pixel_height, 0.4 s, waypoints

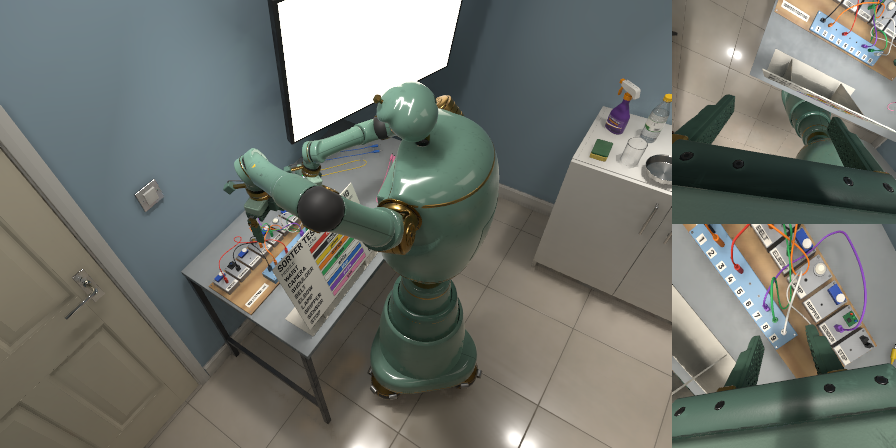R -242 1286 1207, -31 95 -11, -52 -7 85, 50. L -275 988 841, 0 100 0, 40 0 92, 110. Base. Camera 1487, -7 77 64, 100 10 0

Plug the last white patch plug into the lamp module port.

R323178198533479462500 L270221499500500500500 B500500500
